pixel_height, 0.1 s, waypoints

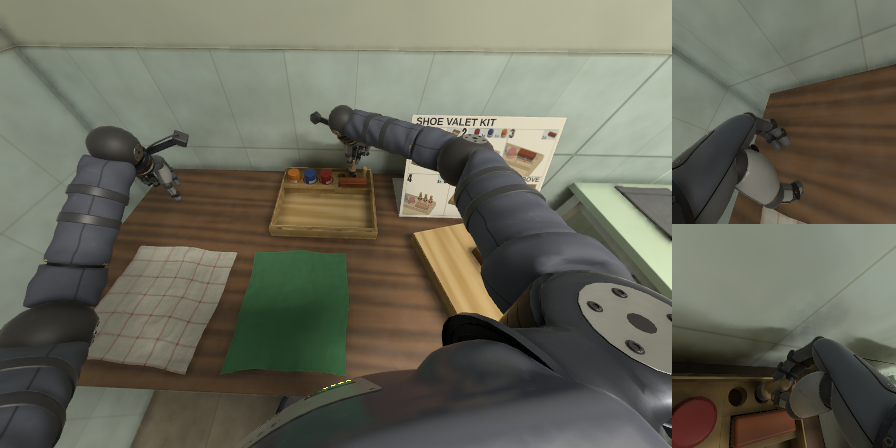R 60 486 659, 0 100 0, 53 0 85, 8, tips 15 35 124, 24 59 125, 6 57 125, -11 43 56, -22 42 51. L -445 429 456, 0 100 1, 55 1 -83, 51, tips 15 -14 124, 24 -79 125, 7 -80 126, -10 -40 66, -21 -40 59. Base. Head -22 52. Camera 584, 0 79 62, 100 0 0

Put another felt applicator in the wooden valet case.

R352162092499500497492t500511497i499494498m500494498r501499500l501499501 L174188155500500500501t500500500m500500500l500500500 B500500501 E504500
